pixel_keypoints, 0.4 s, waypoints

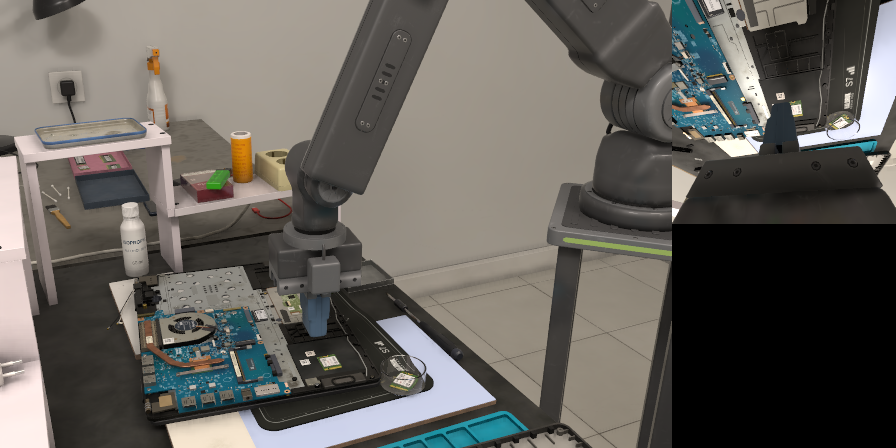R -25 112 840, -1 93 36, 96 -9 27, 0. Camera 477, 0 -93 -36

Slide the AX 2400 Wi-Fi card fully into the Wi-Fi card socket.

R488504503466652497511641510
